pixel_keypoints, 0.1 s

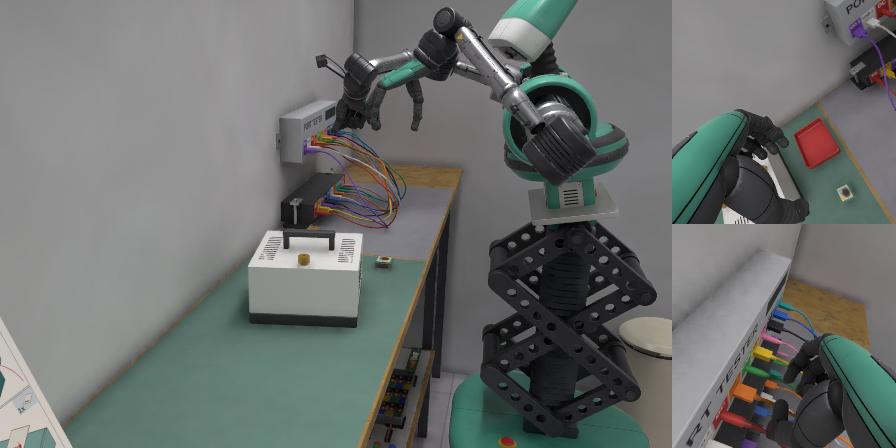R 1 -234 1782, -38 85 38, 28 -29 92, 10, tips 17 29 107, 18 65 108, 6 44 74, -10 41 66, -21 39 60. L 123 -205 1410, -1 95 30, 98 8 -21, 61, tips 15 -9 125, 21 -85 126, 4 -85 125, -12 -86 122, -27 -87 110. Base. Camera 538, 1 -95 -30

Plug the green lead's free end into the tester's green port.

R521290495501357490506353501t498485503i497517504m500500500r500500500l500500500 L561260500580351500538348500t500500500i500501500m500500500r500500500l500500500 B500500500
